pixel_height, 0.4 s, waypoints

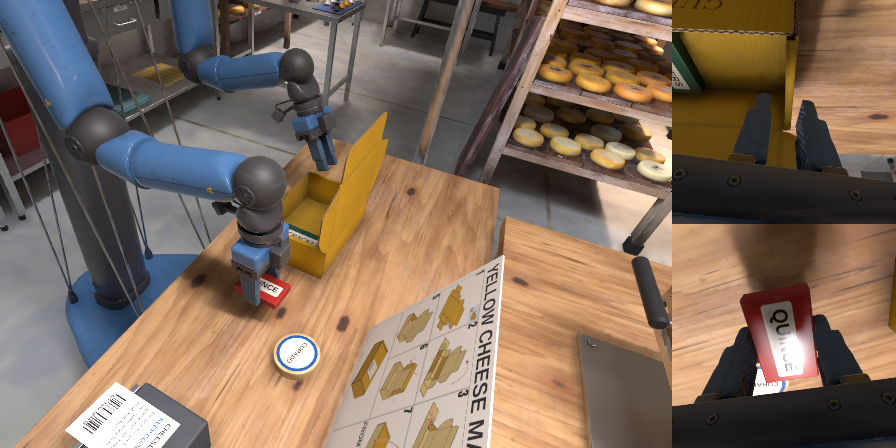R -58 564 498, 2 100 4, 44 -5 90, 51. L 44 521 858, 40 89 -23, 55 -3 83, 26. Base. Camera 643, 8 63 77, 99 -13 0

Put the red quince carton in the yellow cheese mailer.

R294225116499501500498 L326162122 B500500500
